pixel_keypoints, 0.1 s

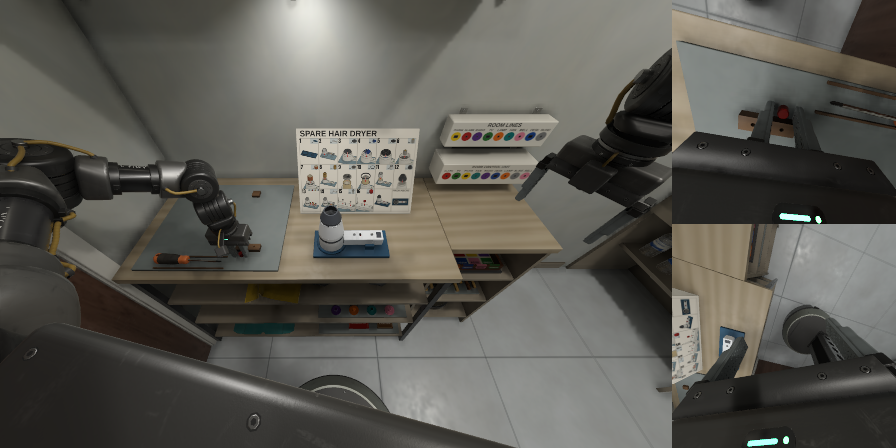R 396 -19 409, 0 65 76, 52 65 -56, 110. L -308 93 730, 0 65 76, -100 -1 1, 27. Base. Camera 640, 0 -65 -76

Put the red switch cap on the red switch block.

R779395500 L390507500400542500408542500 B500500500
